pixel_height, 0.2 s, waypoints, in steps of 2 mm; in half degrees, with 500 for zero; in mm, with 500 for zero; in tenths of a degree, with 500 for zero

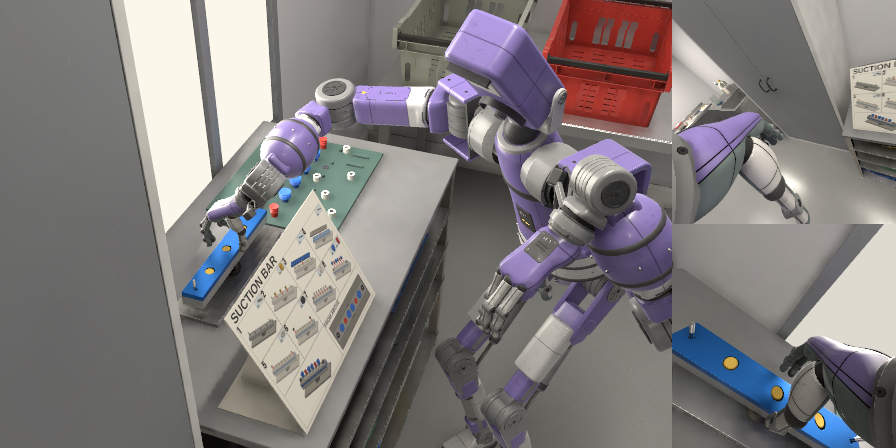R -261 1160 1404, -1 100 0, -94 -1 34, 65, tips 14 6 124, 24 86 125, 6 86 125, -10 40 65. L 263 812 832, 0 100 0, 87 0 49, 96, tips 15 12 123, 21 -106 124, 4 -106 125, -13 -107 122. Base. Camera 2033, 0 62 79, 100 0 0

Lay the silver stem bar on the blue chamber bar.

R226228452500500500499t501501500i500500500m500500500r500500500 L515306611500500500500 B500500500
